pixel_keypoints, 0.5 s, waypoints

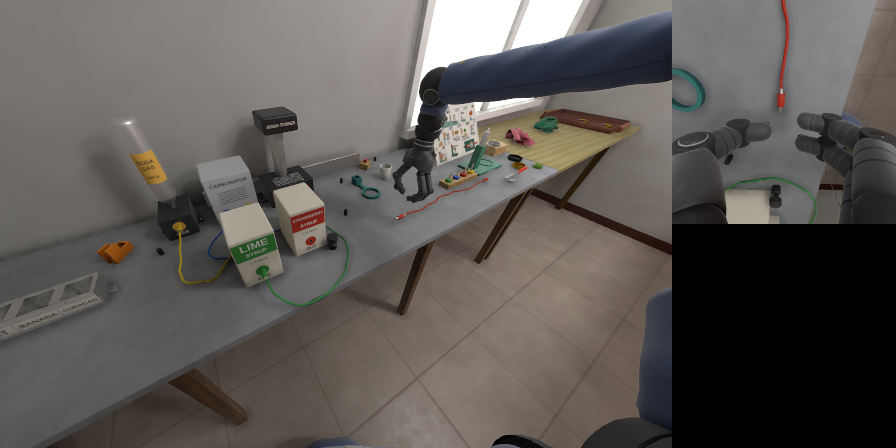R 260 -103 825, -10 80 59, 51 55 -66, 28, tips 0 -26 158, 15 25 160, -15 25 160. Base. Head -5 40. Camera 567, 0 -76 -65

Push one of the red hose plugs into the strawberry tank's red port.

R582420543567458544578469537t500500500i500501500m500500500 B500500500
